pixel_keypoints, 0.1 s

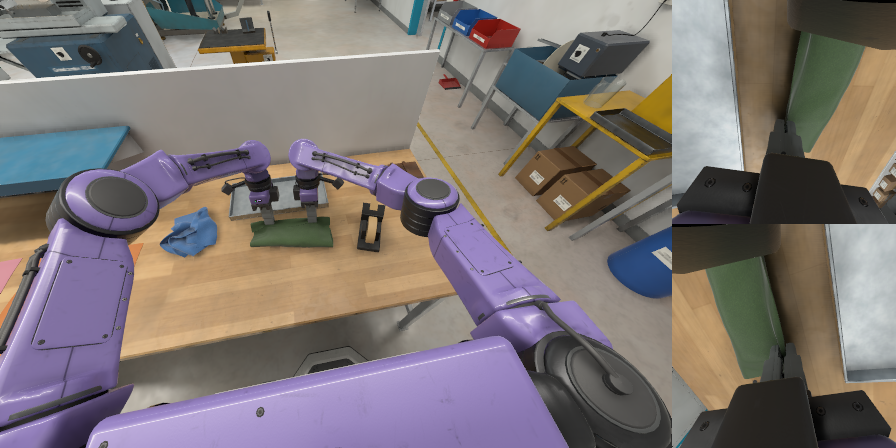R -77 -22 727, 2 75 66, -7 -66 75, 8. L -214 -14 721, 2 76 65, 8 65 -75, 2. Base. Head -10 55. Camera 625, 0 -57 -82

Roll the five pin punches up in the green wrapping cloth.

R472440502475490507476485497 L424444500432496496433487506 B500500500
